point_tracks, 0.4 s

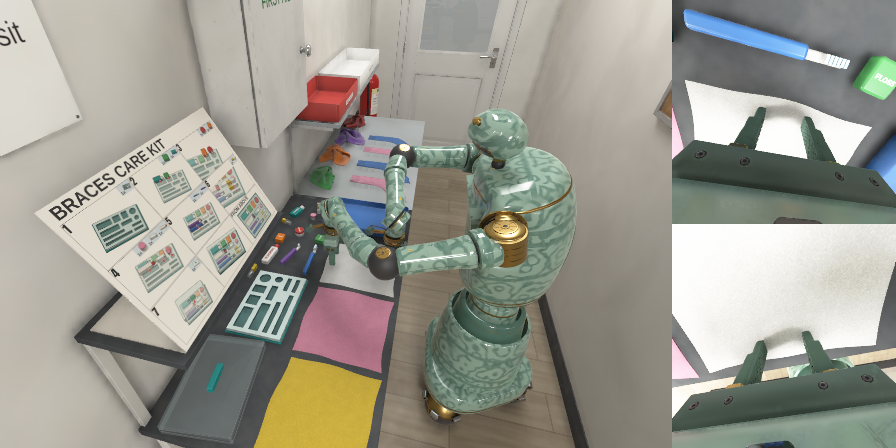R 190 150 1253, 0 80 61, 24 -59 77, 50. L -6 117 1295, 2 79 61, 22 -60 77, 50. Base. Camera 887, 0 -80 -60
0: (392.3, 239.5, 1.181)
1: (387.9, 272.8, 1.226)
2: (390.3, 259.1, 1.280)
10: (332.6, 229.5, 1.222)
11: (335.4, 249.0, 1.322)
12: (331.1, 262.0, 1.268)
base: (0.000, 0.000, 0.000)

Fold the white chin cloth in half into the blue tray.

0: (392.0, 240.2, 1.182)
1: (387.9, 272.2, 1.232)
2: (389.9, 260.7, 1.277)
10: (332.8, 230.3, 1.223)
11: (335.1, 250.8, 1.318)
12: (331.7, 261.3, 1.276)
